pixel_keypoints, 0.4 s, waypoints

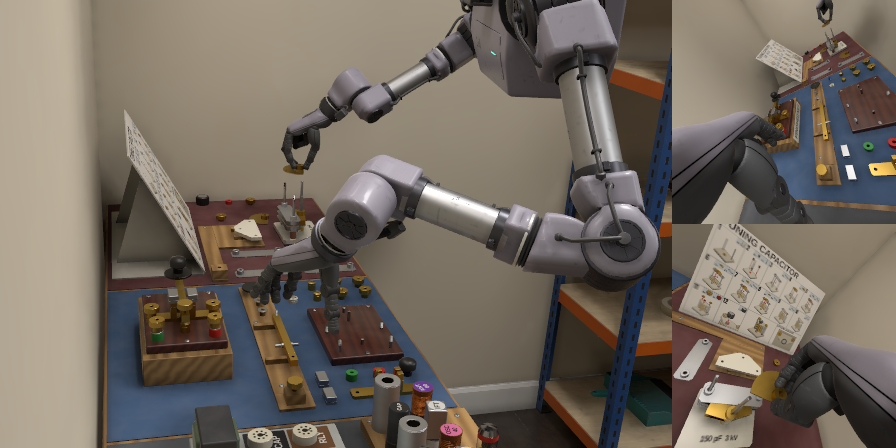R -86 -145 1985, -11 93 36, -98 -15 10, 13, tips 15 31 125, 22 60 125, 5 59 125, -12 43 56, -28 40 51. L -43 124 1209, -8 92 38, 66 34 -67, 96, tips 15 12 123, 26 -105 124, 5 -106 125, -16 -106 122, -40 -102 103. Base. Camera 721, 5 -94 -34

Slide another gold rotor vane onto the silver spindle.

R471348488470423488461421487t502512496i499493498m500496499r500500500l500500500 L476513500496650500445602499 B500500500
